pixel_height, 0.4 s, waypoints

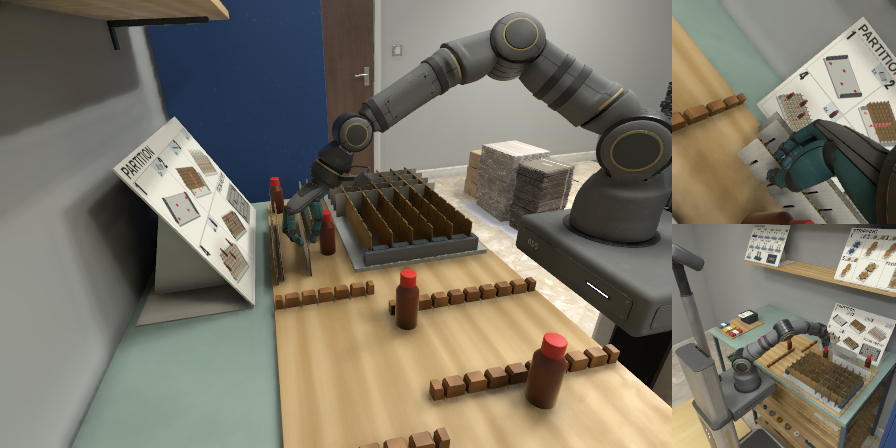R -74 334 625, 1 100 0, -95 1 -30, 12, tips 13 27 105, 18 51 105, 3 51 105. Base. Camera 402, -2 44 90, 100 5 0

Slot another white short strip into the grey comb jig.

R305239064500500500496t500504499i500496499m500497500 B500500500
